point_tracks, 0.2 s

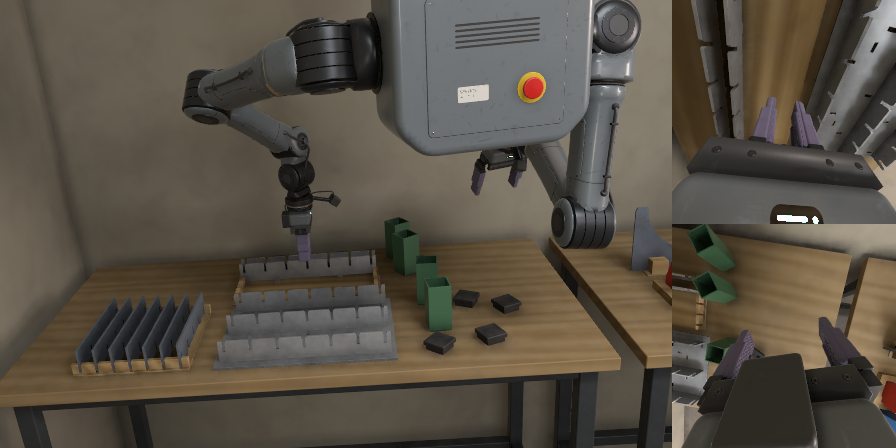R 391 -98 1610, -5 71 71, 94 -20 27, 94. L -79 75 1648, 8 93 35, -1 35 -94, 24. Base. Camera 742, -8 -94 -34
0: (505.0, 144.8, 1.525)
1: (473.2, 187.7, 1.595)
2: (513.8, 179.1, 1.625)
10: (299.0, 208.0, 1.606)
11: (303.1, 256.3, 1.627)
12: (304.1, 249.5, 1.669)
base: (0.000, 0.000, 0.000)

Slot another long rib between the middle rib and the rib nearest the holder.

0: (505.0, 144.9, 1.525)
1: (473.2, 187.7, 1.595)
2: (513.8, 179.2, 1.625)
10: (298.6, 205.2, 1.631)
11: (302.4, 252.8, 1.652)
12: (303.5, 246.1, 1.693)
